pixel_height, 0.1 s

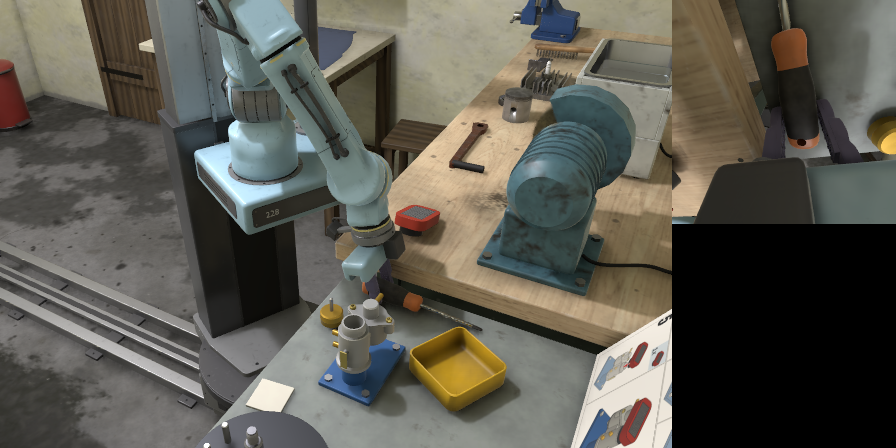R 69 635 770, 22 97 -12, -50 0 -87, 33. Base. Camera 652, -1 56 83, 100 2 0

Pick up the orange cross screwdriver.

R385282017500500500468
